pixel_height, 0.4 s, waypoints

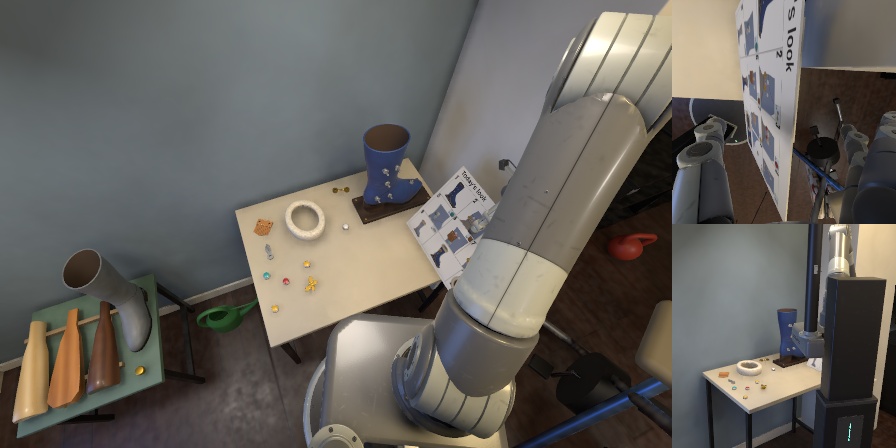R 480 741 467, 0 100 1, 93 0 37, 152, tips 0 -92 176, 30 124 158, 0 90 178, -30 124 158. Base. Head 5 59. Camera 1004, 0 86 52, 100 0 0

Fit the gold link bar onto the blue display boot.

R505211296497503500481t500513500i500501499m500486500r500501499 B500500500
